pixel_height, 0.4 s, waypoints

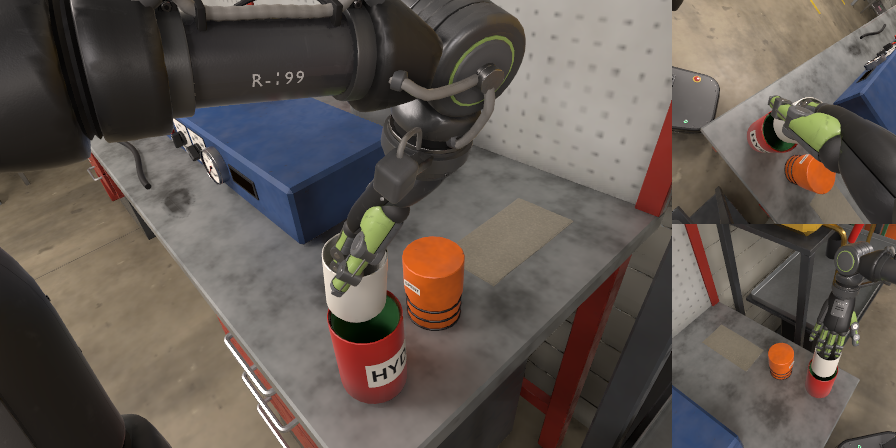R 23 304 291, 28 93 -25, -70 37 60, 31, tips 66 80 79, 32 123 95, 6 132 99, -19 125 95, -47 104 85. Camera 539, -9 62 78, 99 14 0

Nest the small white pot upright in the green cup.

R405279236500500500500t500500500i509500499m500500500r490499499l499502499
